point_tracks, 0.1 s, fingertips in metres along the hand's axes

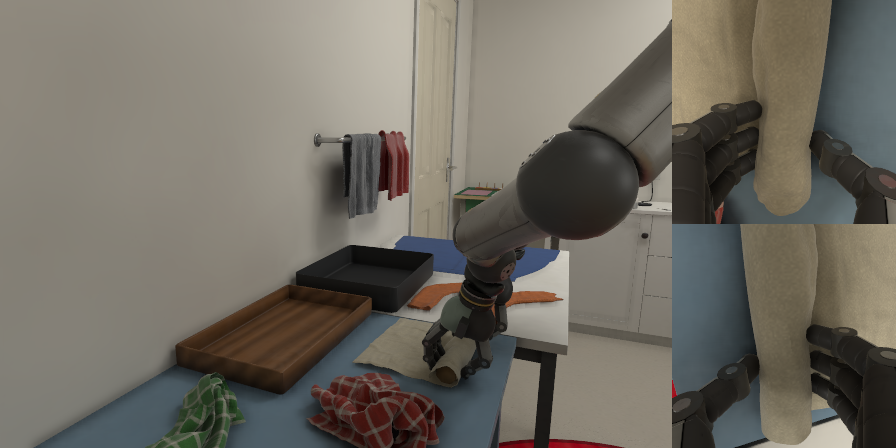R 288 233 1003, -34 93 13, -85 -37 39, 37, tips 0 -27 145, 23 26 146, 0 27 147, -23 25 147. L 215 259 874, -16 86 48, 84 37 -39, 37, tips 0 29 145, 23 -26 147, 0 -26 146, -23 -25 147. Camera 448, 0 -98 -19
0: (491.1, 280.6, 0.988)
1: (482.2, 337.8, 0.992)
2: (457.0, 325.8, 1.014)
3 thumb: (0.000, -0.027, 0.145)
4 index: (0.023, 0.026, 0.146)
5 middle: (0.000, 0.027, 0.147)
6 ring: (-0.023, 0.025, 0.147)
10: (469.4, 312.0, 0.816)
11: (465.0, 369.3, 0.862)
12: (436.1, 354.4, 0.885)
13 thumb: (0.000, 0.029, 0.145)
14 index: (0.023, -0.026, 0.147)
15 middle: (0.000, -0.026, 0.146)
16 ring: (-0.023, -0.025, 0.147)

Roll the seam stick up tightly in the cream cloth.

0: (491.4, 280.6, 0.987)
1: (479.1, 336.2, 0.995)
2: (460.5, 327.3, 1.011)
3 thumb: (0.000, -0.007, 0.138)
4 index: (0.023, 0.016, 0.144)
5 middle: (0.000, 0.015, 0.144)
6 ring: (-0.023, 0.015, 0.144)
10: (469.5, 311.4, 0.817)
11: (461.3, 366.7, 0.866)
12: (440.2, 355.8, 0.882)
13 thumb: (0.000, 0.015, 0.141)
14 index: (0.023, -0.019, 0.145)
15 middle: (0.000, -0.020, 0.144)
16 ring: (-0.023, -0.019, 0.145)
